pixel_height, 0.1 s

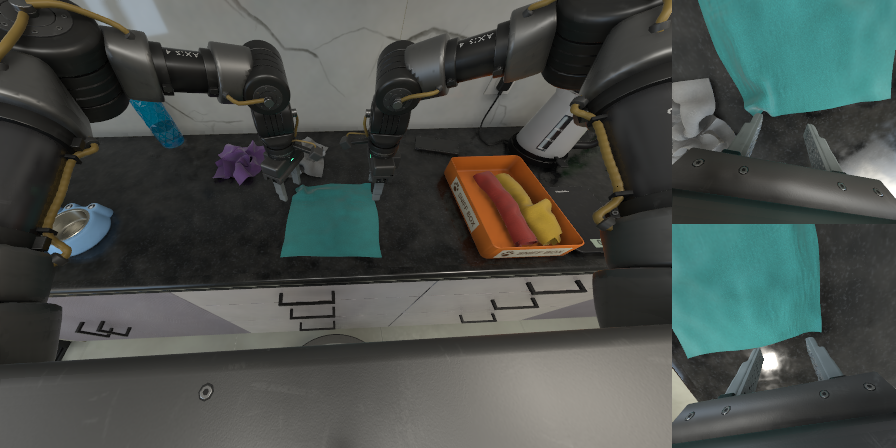R 106 458 433, 0 100 1, -4 -1 100, 60. L -126 457 427, -1 100 1, -43 0 -90, 58. Base. Head -3 56. Camera 521, 0 83 56, 100 0 0

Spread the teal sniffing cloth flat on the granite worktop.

R374189064500500500500 L289190064500483500500 B500500500
